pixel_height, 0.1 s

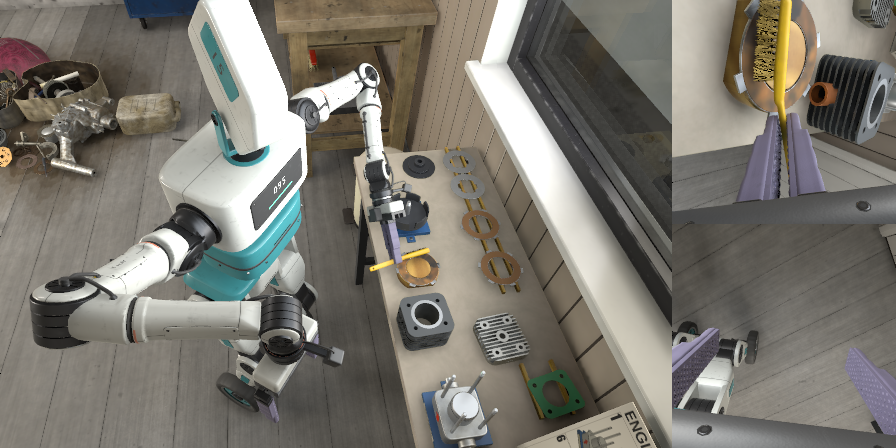R -73 883 311, 0 100 0, -48 0 -88, 128. L 187 1127 759, 23 64 -73, 43 -74 -52, 7. Base. Camera 1188, 1 79 62, 100 -1 0

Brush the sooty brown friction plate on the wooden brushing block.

R291382305 L399259060500500501493 B500500500
